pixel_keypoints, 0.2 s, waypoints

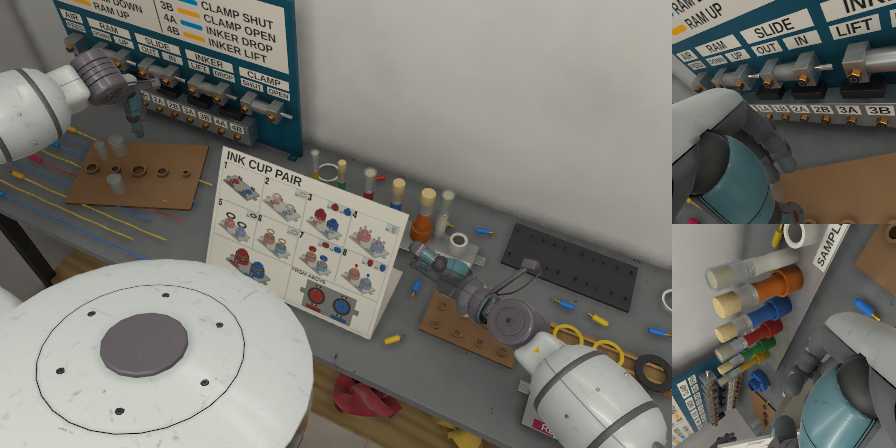R 141 42 1062, -82 -57 10, 4 12 99, 11, tips 24 36 133, 26 80 136, 9 55 93. L -468 -238 1298, 0 60 80, 29 76 -58, 31, tips 22 -33 153, 33 -84 155, 9 -84 154. Base. Camera 1059, 1 -61 -80

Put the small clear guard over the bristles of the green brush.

R623585500572530503571531497t500501500i500500500m500500500 L248289523268360521262338521t500501500i500499500m500499499
